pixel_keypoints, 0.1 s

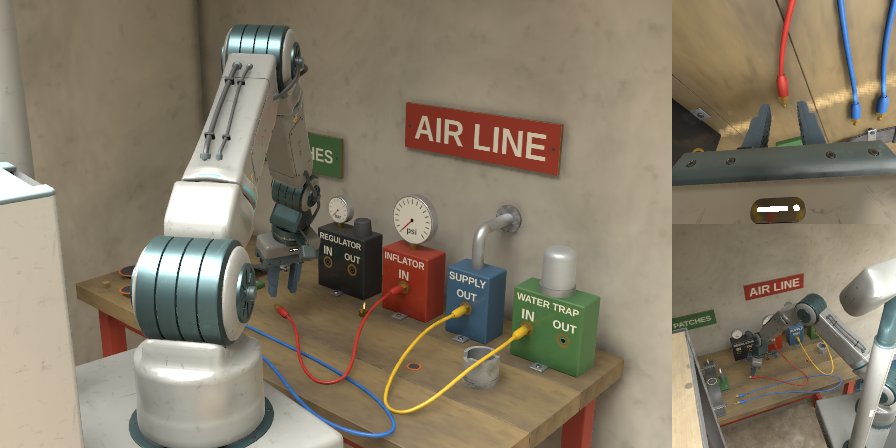R -103 122 1555, -14 82 55, -88 15 -45, 30. Camera 660, 0 -95 -31

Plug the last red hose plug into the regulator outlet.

R454533505458603505435612505
